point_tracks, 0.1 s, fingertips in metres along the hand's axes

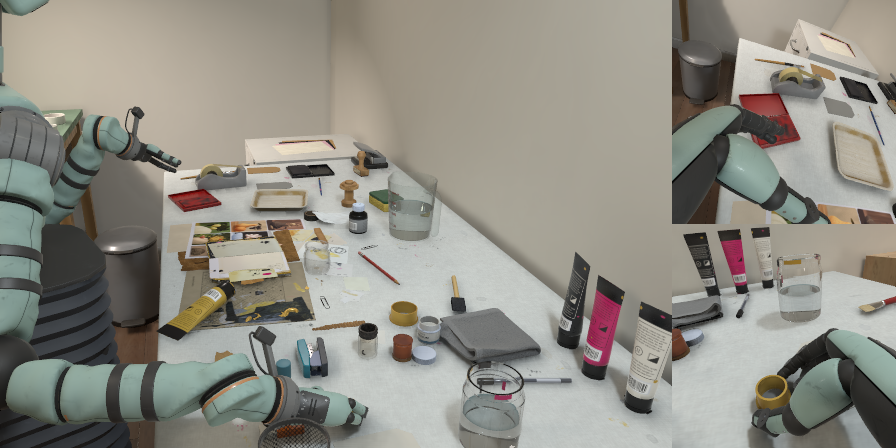R 14 263 840, 30 34 89, 92 15 -37, 24, tips 13 13 105, 13 61 105, 5 37 63. L -401 -149 1466, 87 37 32, 35 -3 -94, 81, tips 13 10 103, 18 -89 104, 3 -89 105. Base. Camera 575, 0 -93 -37
0: (317.4, 401.7, 0.733)
1: (330.8, 403.2, 0.848)
2: (359.1, 411.3, 0.832)
3 thumb: (0.013, 0.013, 0.105)
4 index: (0.013, 0.061, 0.105)
5 middle: (0.005, 0.037, 0.063)
10: (126.9, 143.6, 1.428)
11: (176.3, 160.8, 1.419)
12: (172.5, 165.7, 1.513)
13 thumb: (0.013, 0.010, 0.103)
14 index: (0.018, -0.089, 0.104)
15 middle: (0.003, -0.089, 0.105)
base: (0.000, 0.000, 0.000)

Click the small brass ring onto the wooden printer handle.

0: (317.3, 401.5, 0.733)
1: (332.9, 403.7, 0.847)
2: (356.7, 410.5, 0.833)
3 thumb: (0.013, 0.018, 0.105)
4 index: (0.013, 0.057, 0.105)
10: (126.9, 143.7, 1.428)
11: (176.4, 160.8, 1.419)
12: (172.6, 165.7, 1.513)
